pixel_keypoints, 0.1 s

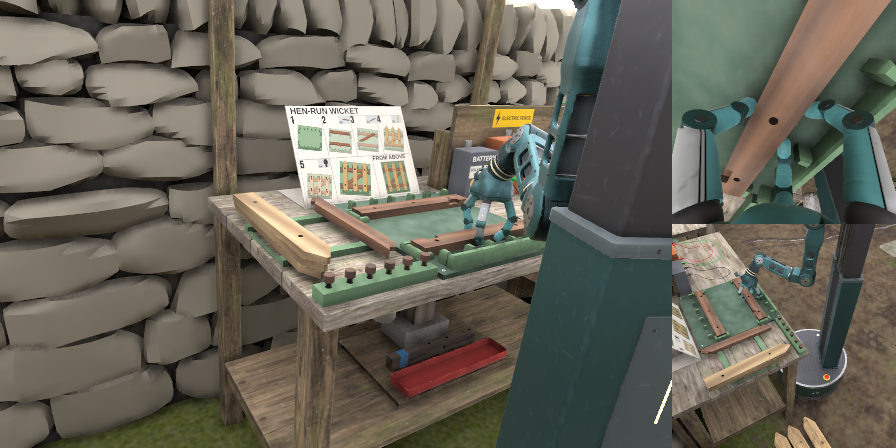R 348 25 1052, -7 93 36, 50 34 -79, 59, tips 0 -44 153, 30 17 151, -30 18 151. Base. Camera 388, 6 -94 -35

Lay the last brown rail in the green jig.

R655442500632505502659525497t500497500i503501500m498501500 B500500500
